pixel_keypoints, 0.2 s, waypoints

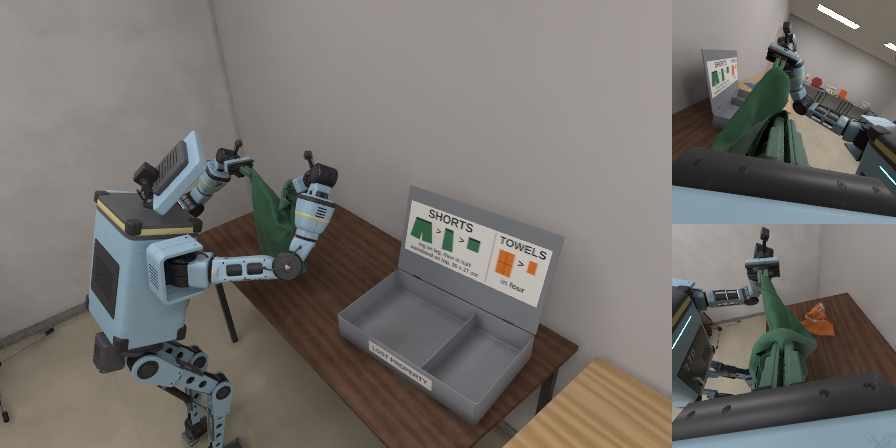R -144 -139 1670, -51 7 86, 77 -40 49, 5. L -338 -198 1846, 62 42 -66, -78 25 -57, 4. Base. Camera 1267, -9 -84 -53

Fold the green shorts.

R476441502460450504464448501 L398401494410418495417414498
